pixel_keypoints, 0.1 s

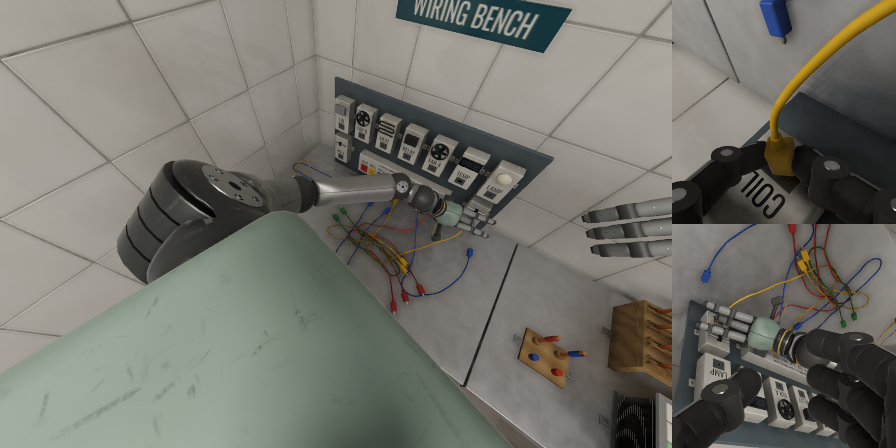R 394 11 319, -25 17 95, -96 7 -26, 27, tips 0 -23 145, 23 21 146, 0 21 146, -23 21 146. L 431 0 760, 81 32 50, -47 -18 87, 8, tips 0 12 142, 23 -77 145, 0 -14 146, -23 -84 143. Base. Camera 1572, 0 -54 -84

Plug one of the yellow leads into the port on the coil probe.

R904480516783507508764510512t500500500i500500500m500500500r500500500 L605480503623497497628499508t500469481i500500500m500549462r500496497
